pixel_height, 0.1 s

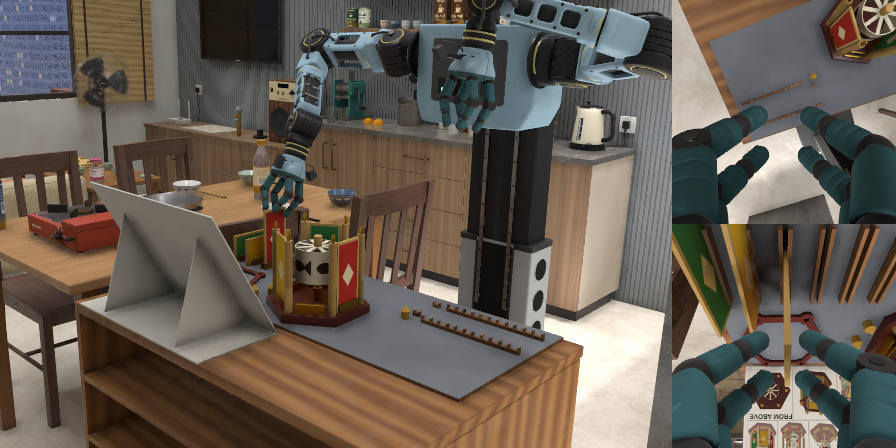R -140 435 1793, -31 90 -32, 73 0 -69, 22, tips 18 -19 130, 19 19 131, -19 17 131, -19 -17 131. L 235 167 1387, -16 98 -8, -45 0 89, 24, tips 19 20 131, 19 -20 131, -19 -20 131, -19 20 131. Base. Camera 590, 0 25 97, 100 -2 0

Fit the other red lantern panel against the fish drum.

R275208153517500484501t500499501i500500500m500501500r500499500 L461121423500500500499t500499500i500500500r500500500 B500500500
